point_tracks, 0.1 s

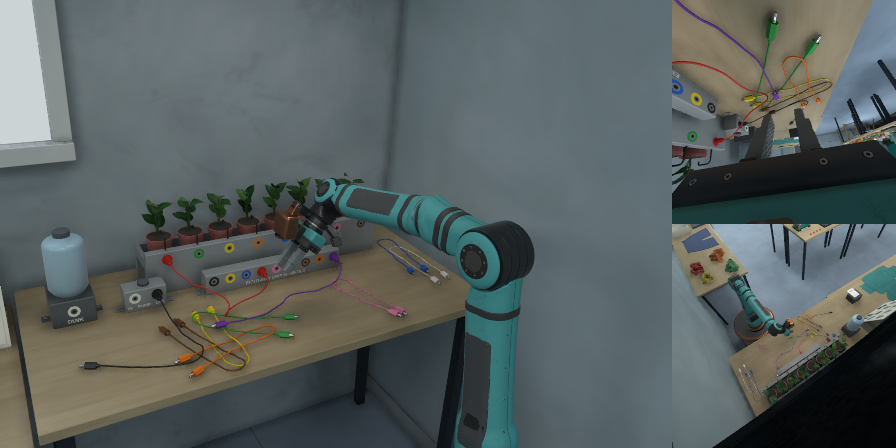R -136 111 1583, -59 81 -2, 53 36 -77, 29. Camera 910, 5 -91 -40
0: (310.4, 228.1, 1.586)
1: (279.6, 260.8, 1.602)
2: (288.2, 268.5, 1.564)

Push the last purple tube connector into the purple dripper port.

0: (299.9, 233.1, 1.581)
1: (268.9, 265.8, 1.596)
2: (277.2, 273.7, 1.559)
